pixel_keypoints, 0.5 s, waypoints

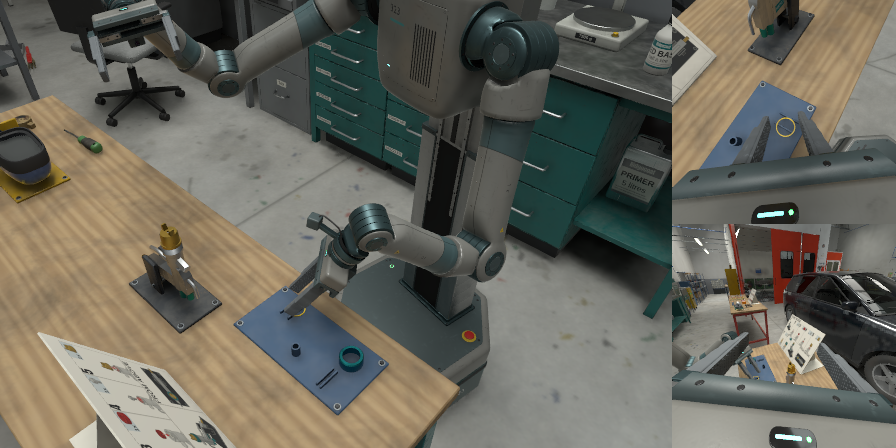R -367 -304 991, 38 74 -55, -92 34 -17, 128. L -87 154 1097, -58 57 58, 10 -66 75, 52. Base. Camera 889, 1 -75 -66

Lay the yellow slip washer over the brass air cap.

R295207500343242500266275500 L490574513460598512455638513 B500500500
